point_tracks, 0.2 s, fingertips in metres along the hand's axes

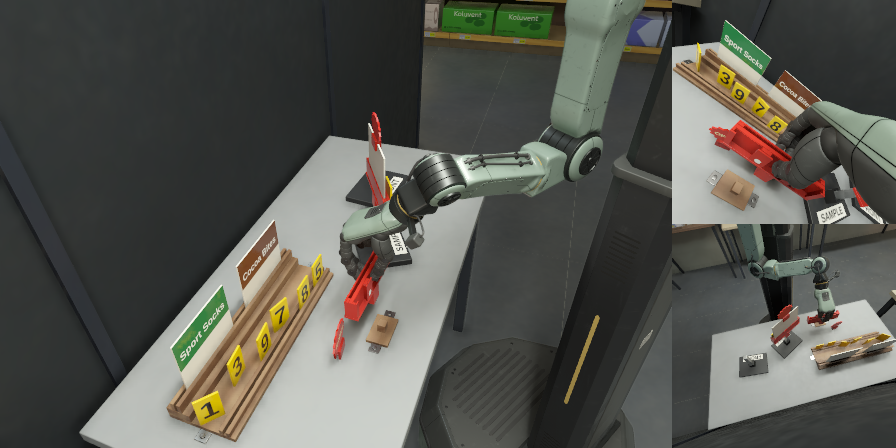R 59 93 1017, 5 78 63, -92 -21 33, 10, tips 20 39 148, 30 69 150, 8 68 149, -14 51 68. Base. Camera 843, -6 -79 -62
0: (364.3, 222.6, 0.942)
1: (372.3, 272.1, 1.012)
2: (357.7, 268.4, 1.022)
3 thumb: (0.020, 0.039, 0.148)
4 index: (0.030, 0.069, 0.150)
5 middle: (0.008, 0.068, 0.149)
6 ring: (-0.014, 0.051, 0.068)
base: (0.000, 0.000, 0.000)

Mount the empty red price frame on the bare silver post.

0: (347.7, 202.0, 0.962)
1: (355.2, 251.0, 1.035)
2: (346.0, 248.8, 1.041)
3 thumb: (0.022, 0.065, 0.138)
4 index: (0.028, 0.056, 0.144)
5 middle: (0.007, 0.055, 0.143)
